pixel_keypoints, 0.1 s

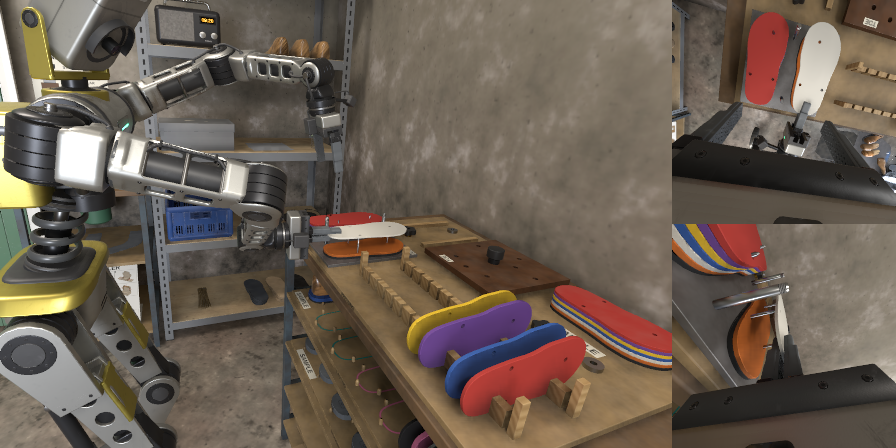R 0 23 987, 96 -4 28, 6 -94 -34, 3. L -17 -155 987, 13 90 42, 37 35 -86, 110. Base. Camera 439, 7 -94 -35

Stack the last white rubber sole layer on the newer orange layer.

R450519503498522502498513505 L486333500 B500500500
